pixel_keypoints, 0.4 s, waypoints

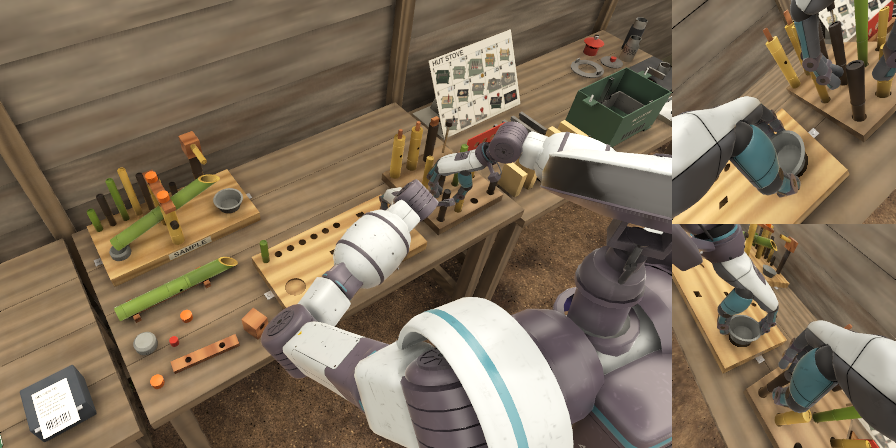R 322 -87 1482, -1 65 76, -90 -34 28, 36, tips 21 30 153, 30 86 155, 6 86 155. L 176 0 1483, 0 65 76, 31 73 -61, 75, tips 21 -11 153, 30 -106 155, 6 -106 154. Base. Camera 1985, 1 -65 -76

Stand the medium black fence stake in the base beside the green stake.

R617408500619458499598448501t500500500 L563461508565518509553489504t501475498i500518499m500510498 B500500500
